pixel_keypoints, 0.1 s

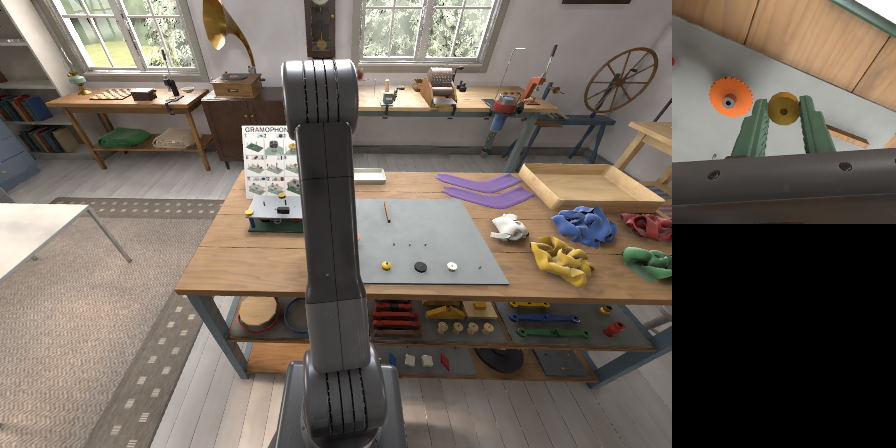R 0 -59 884, 0 75 66, -47 -58 66, 27. Base. Head 3 41. Camera 679, 0 -75 -66

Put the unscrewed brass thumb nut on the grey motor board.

R511428491510478500510472483 B500500500 E499500
